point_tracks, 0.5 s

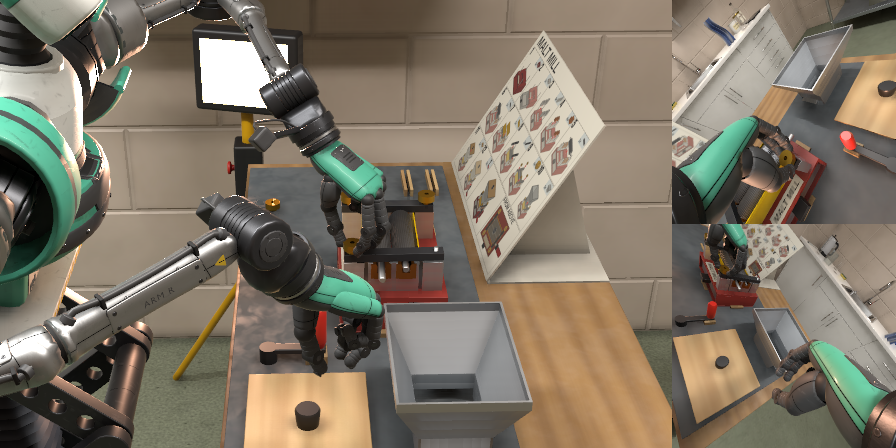R -3 142 1091, -1 87 49, 80 -29 52, 18, tips 15 31 124, 23 63 125, 6 64 125, -10 40 66, -21 39 60. L 21 24 1417, -1 88 48, -88 -23 41, 16, tips 14 -32 124, 24 -63 126, 6 -63 125, -9 -40 58, -21 -40 53. Base. Camera 858, 0 -87 -49
0: (332.5, 259.9, 1.033)
1: (317.5, 363.2, 1.081)
2: (346.3, 350.6, 1.101)
3: (0.015, 0.031, 0.124)
4: (0.023, 0.063, 0.125)
5: (0.006, 0.064, 0.125)
6: (-0.010, 0.040, 0.066)
7: (-0.021, 0.039, 0.060)
10: (351.5, 161.7, 1.360)
11: (338.6, 237.5, 1.425)
12: (361.9, 243.8, 1.410)
13: (0.014, -0.032, 0.124)
14: (0.024, -0.063, 0.126)
15: (0.006, -0.063, 0.125)
16: (-0.009, -0.040, 0.058)
17: (-0.021, -0.040, 0.053)
base: (0.000, 0.000, 0.000)

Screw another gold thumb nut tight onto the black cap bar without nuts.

0: (332.2, 260.3, 1.032)
1: (317.0, 363.8, 1.081)
2: (346.2, 351.0, 1.101)
7: (-0.022, 0.039, 0.060)
10: (350.4, 161.1, 1.360)
11: (347.8, 236.9, 1.425)
12: (351.7, 244.1, 1.407)
13: (0.017, -0.051, 0.117)
14: (0.022, -0.051, 0.122)
15: (0.006, -0.053, 0.121)
16: (-0.010, -0.042, 0.056)
17: (-0.021, -0.041, 0.051)
